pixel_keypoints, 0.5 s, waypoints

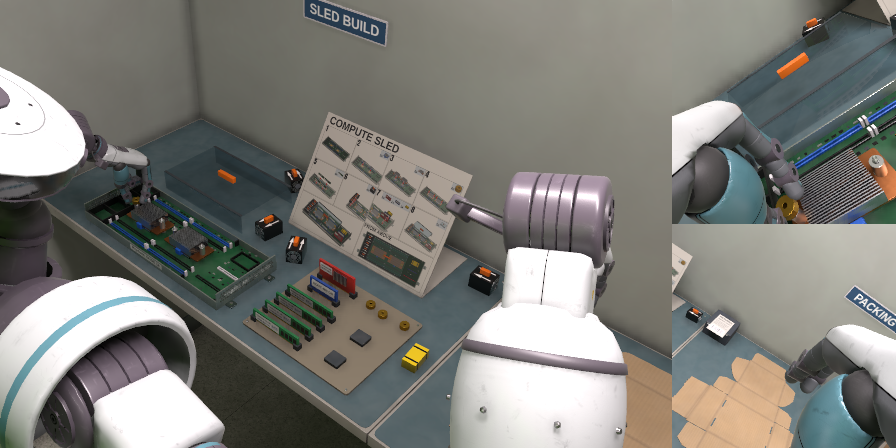R 251 113 856, -2 80 60, 67 -44 60, 119, tips 21 -14 152, 30 130 154, 6 130 155. L -507 -68 1842, -3 80 60, -66 44 -61, 0, tips 8 -46 153, 36 -70 155, 9 -55 87. Base. Camera 1133, 2 -80 -60

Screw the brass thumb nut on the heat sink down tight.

R734521500t500500500i500500500 L293399501295463499305455502t510510499i491489499m500500500 B500500500
